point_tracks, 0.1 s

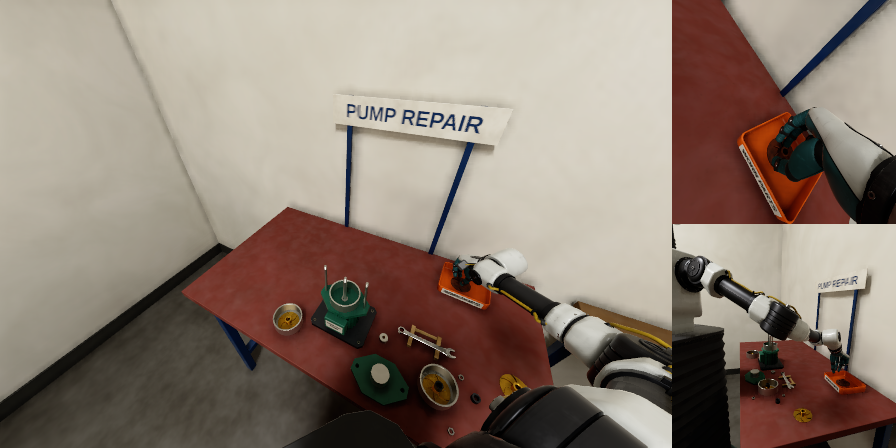R 450 196 809, 2 79 62, 1 -62 79, 22, tips 15 28 124, 24 65 125, 6 65 126, -10 41 65, -22 39 59. Base. Camera 733, 0 -79 -62
0: (471.5, 254.1, 0.735)
1: (462.0, 282.1, 0.793)
2: (457.0, 272.7, 0.826)
3: (0.015, 0.028, 0.124)
4: (0.024, 0.065, 0.125)
5: (0.006, 0.065, 0.126)
6: (-0.010, 0.041, 0.065)
7: (-0.022, 0.039, 0.059)
base: (0.000, 0.000, 0.000)

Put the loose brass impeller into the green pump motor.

0: (465.9, 258.4, 0.719)
1: (456.9, 286.7, 0.777)
2: (450.9, 277.0, 0.809)
4: (0.024, 0.066, 0.125)
6: (-0.010, 0.040, 0.066)
7: (-0.021, 0.039, 0.059)
